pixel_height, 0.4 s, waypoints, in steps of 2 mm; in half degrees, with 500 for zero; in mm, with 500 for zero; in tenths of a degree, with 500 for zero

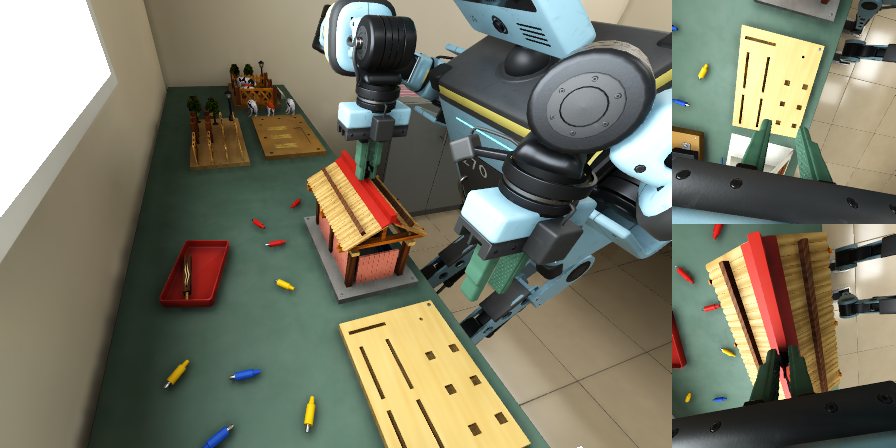R 75 280 519, 0 100 0, 94 0 33, 12. L 191 265 241, 0 100 0, 95 0 32, 30. Base. Camera 1281, 4 62 79, 100 -7 0

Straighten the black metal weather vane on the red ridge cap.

R365170501494500499498 L485284508 B500500500
